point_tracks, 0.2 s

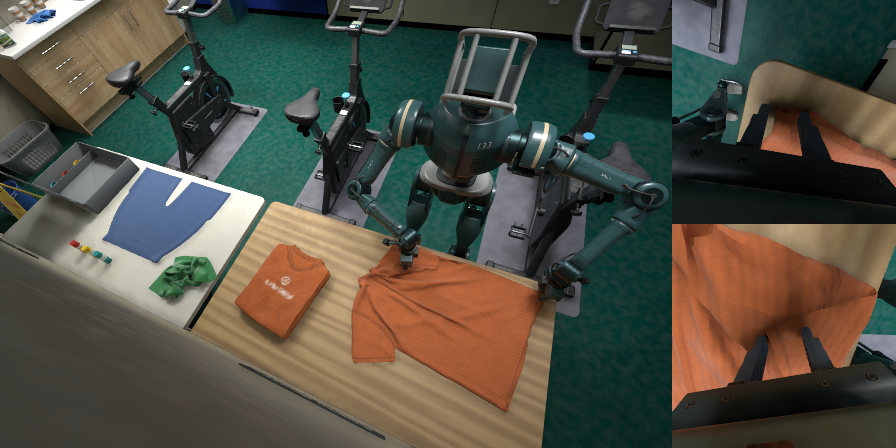R 296 160 1340, 13 51 85, 14 -86 49, 45. L 793 264 1206, 14 52 84, -30 83 -47, 38. Base. Camera 2079, -13 -52 -85
0: (406.0, 248.0, 1.238)
1: (404.0, 267.5, 1.324)
2: (404.5, 253.5, 1.356)
10: (555.8, 280.2, 1.105)
11: (541.6, 298.9, 1.192)
12: (541.5, 284.8, 1.220)
base: (0.000, 0.000, 0.000)

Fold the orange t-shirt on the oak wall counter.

0: (406.0, 248.2, 1.240)
1: (404.0, 267.7, 1.326)
2: (404.5, 253.7, 1.358)
